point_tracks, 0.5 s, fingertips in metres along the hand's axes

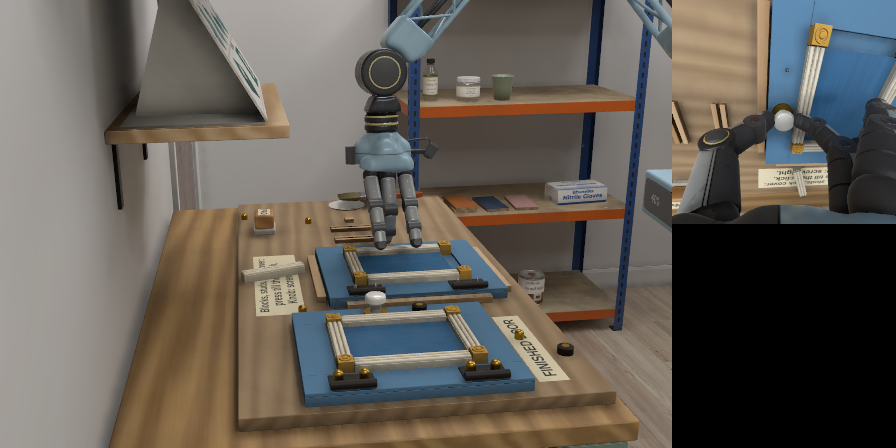R 85 9 1433, 3 98 19, 17 19 -97, 21, tips 0 -23 175, 30 111 168, 0 21 177, -30 110 168. Base. Camera 507, -1 -95 -30
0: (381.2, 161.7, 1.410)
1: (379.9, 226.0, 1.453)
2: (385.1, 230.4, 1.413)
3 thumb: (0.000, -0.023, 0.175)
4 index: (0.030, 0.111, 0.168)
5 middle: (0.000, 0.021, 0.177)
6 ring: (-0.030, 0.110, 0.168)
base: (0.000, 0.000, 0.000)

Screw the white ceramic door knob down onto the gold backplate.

0: (386.2, 162.2, 1.406)
1: (386.4, 227.5, 1.442)
2: (376.8, 229.3, 1.424)
3 thumb: (0.000, 0.017, 0.152)
4 index: (0.030, 0.107, 0.170)
5 middle: (0.000, -0.037, 0.135)
6 ring: (-0.030, 0.098, 0.175)
